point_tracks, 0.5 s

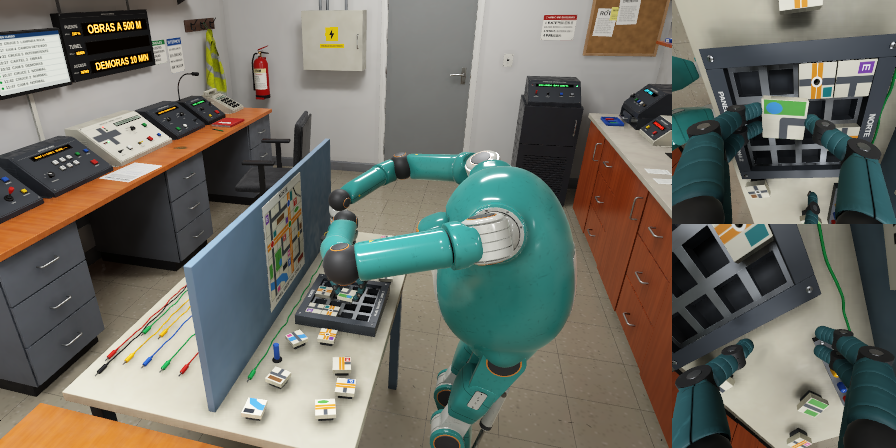R 10 133 1664, -1 90 44, -76 -29 58, 68, tips 0 -43 145, 12 42 146, -12 42 146. L 35 209 1472, 4 91 42, -92 -13 36, 44, tips 0 31 145, 12 -30 147, -12 -30 147. Base. Camera 910, -1 -90 -43
0: (338.2, 230.3, 1.612)
1: (347.7, 265.5, 1.639)
2: (328.4, 257.1, 1.690)
3: (0.000, -0.043, 0.145)
4: (0.012, 0.042, 0.146)
5: (-0.012, 0.042, 0.146)
10: (345.4, 256.7, 1.422)
11: (336.9, 289.2, 1.483)
12: (356.2, 293.0, 1.460)
13: (0.000, 0.031, 0.145)
14: (0.012, -0.030, 0.147)
15: (-0.012, -0.030, 0.147)
base: (0.000, 0.000, 0.000)

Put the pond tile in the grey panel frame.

0: (354.1, 213.5, 1.737)
1: (358.5, 248.1, 1.752)
2: (349.0, 237.6, 1.826)
4: (0.012, 0.043, 0.146)
5: (-0.012, 0.043, 0.146)
10: (347.7, 255.3, 1.440)
11: (341.1, 288.2, 1.497)
12: (356.4, 290.0, 1.485)
13: (0.000, 0.017, 0.142)
14: (0.012, -0.019, 0.145)
15: (-0.012, -0.019, 0.145)
